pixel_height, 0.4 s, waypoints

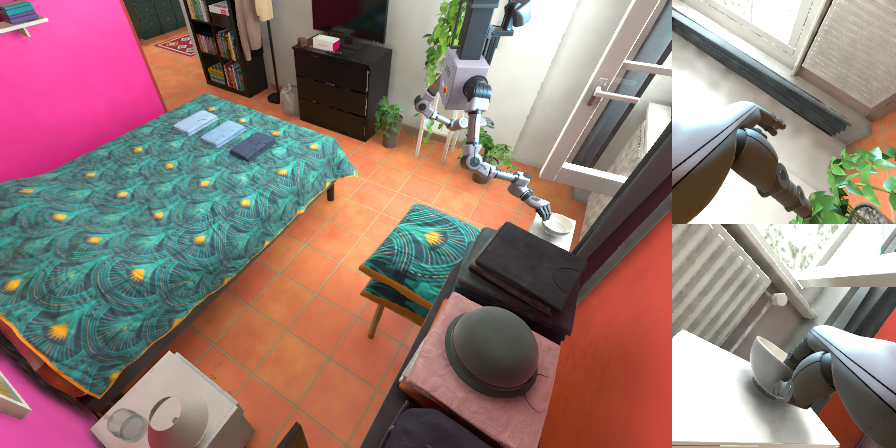R 1125 1312 1277, 36 74 -57, 41 -68 -61, 0, tips 15 36 124, 21 51 125, 5 50 123, -11 55 121, -33 70 109. L 1053 1298 2150, 61 71 36, -78 62 10, 96, tips 15 12 123, 26 -105 124, 5 -106 125, -16 -106 122, -40 -102 103. Base. Camera 1531, -1 73 69, 100 1 0

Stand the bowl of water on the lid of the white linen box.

R545218212499500500500t507544474i498474486m500492495r500494498l500498500 L484129233 B500500500
